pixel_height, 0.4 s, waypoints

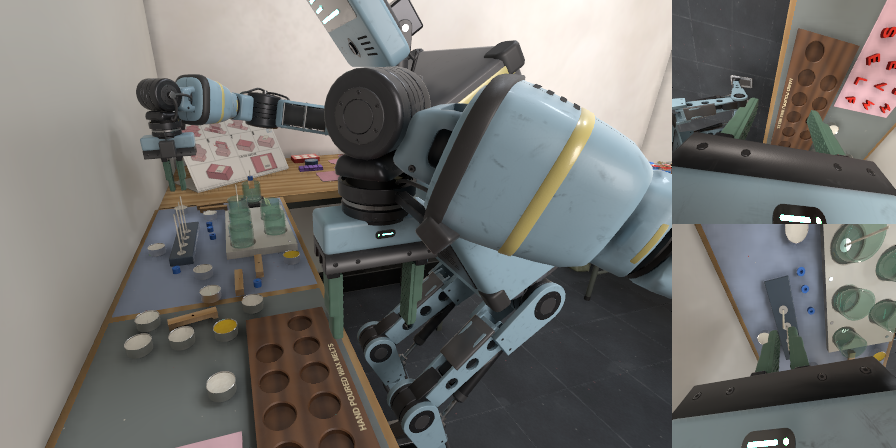R -388 264 864, 1 100 0, 96 -1 27, 14. L 35 245 320, 0 100 0, -96 0 -27, 70. Base. Camera 408, -1 40 92, 100 2 0

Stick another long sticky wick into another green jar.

R181206087500499501500 L372315163
